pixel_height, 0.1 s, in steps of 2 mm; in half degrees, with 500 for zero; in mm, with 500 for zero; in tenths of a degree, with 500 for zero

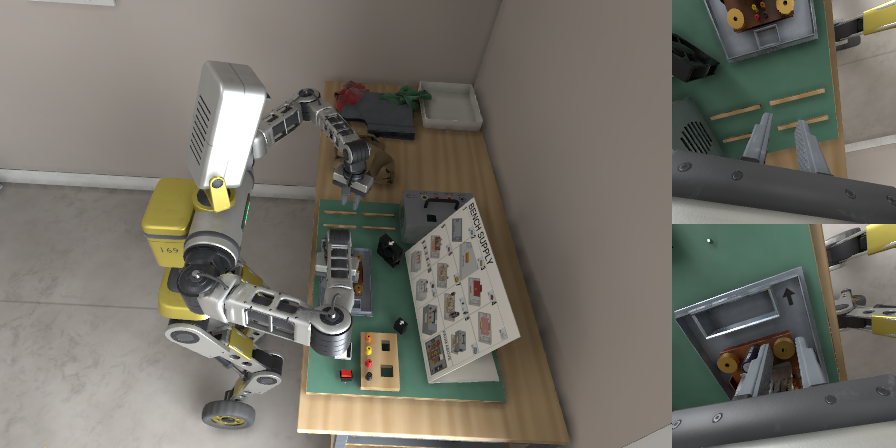R 55 1115 707, 0 100 0, -99 0 11, 28. L 99 1024 950, 0 100 0, -87 0 49, 28. Base. Camera 1988, 4 76 64, 100 -5 0

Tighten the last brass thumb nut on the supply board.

R333284436500444500500 L349202482 B500500500
